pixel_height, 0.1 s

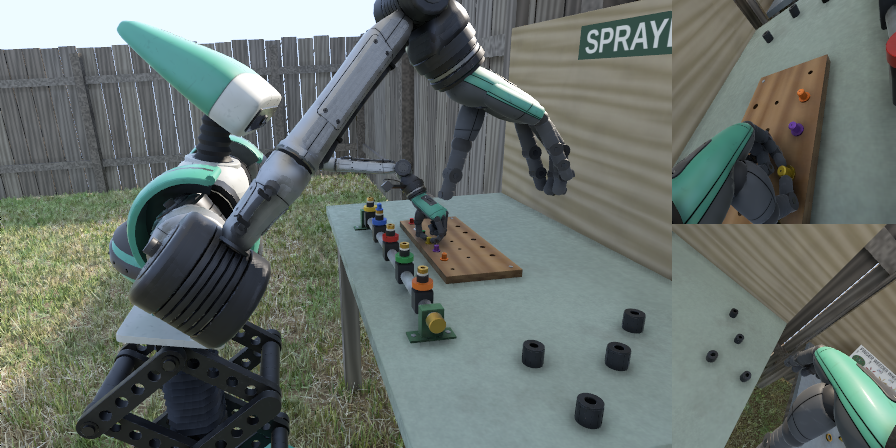R 179 129 516, 1 100 0, 99 -1 11, 96, tips 15 -12 123, 21 106 124, 4 106 125, -13 107 122, -28 104 102. L 246 463 1224, 0 100 0, -70 0 71, 4, tips 17 -32 106, 18 -58 109, 6 -43 74, -10 -40 66, -21 -39 60. Base. Camera 485, -1 31 95, 100 5 0

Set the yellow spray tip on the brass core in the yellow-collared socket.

R496185356t500500500i500500500 L429241022500500500498t500499500i500502499m500500500r500500500l500500499 B500500500
